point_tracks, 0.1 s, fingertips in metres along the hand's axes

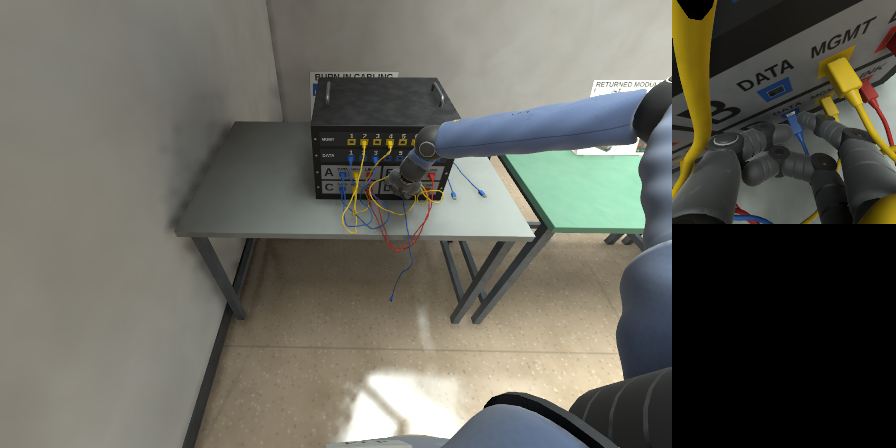R 235 -125 1087, 4 14 99, 88 47 -10, 0, tips 0 0 166, 15 26 178, -15 -25 119. Base. Head -14 46. Camera 1572, 0 -69 -73
0: (403.2, 181.0, 0.969)
1: (394.6, 188.7, 1.088)
2: (399.3, 191.2, 1.086)
3 thumb: (0.000, 0.000, 0.166)
4 index: (0.015, 0.026, 0.178)
5 middle: (-0.015, -0.025, 0.119)
base: (0.000, 0.000, 0.000)
head: (-0.239, 0.806)

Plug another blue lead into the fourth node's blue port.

0: (403.1, 180.8, 0.971)
1: (394.4, 188.5, 1.090)
2: (399.1, 191.0, 1.088)
3 thumb: (0.000, 0.012, 0.157)
4 index: (0.015, 0.003, 0.170)
head: (-0.238, 0.806)
